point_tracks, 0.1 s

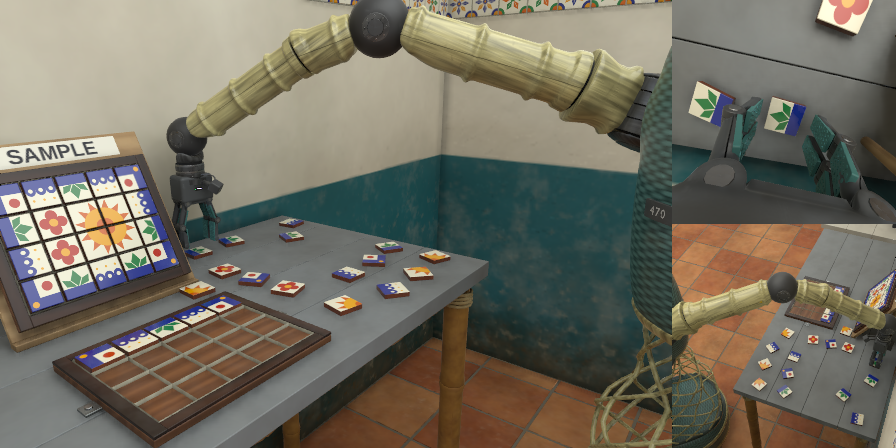R -326 28 1211, 1 96 29, -70 21 -69, 64. Base. Camera 410, -1 -96 -28
0: (190.6, 184.9, 1.177)
1: (210.9, 231.1, 1.240)
2: (179.0, 239.4, 1.182)
base: (0.000, 0.000, 0.000)

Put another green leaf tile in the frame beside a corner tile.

0: (190.5, 186.9, 1.178)
1: (210.7, 233.1, 1.241)
2: (178.9, 241.5, 1.183)
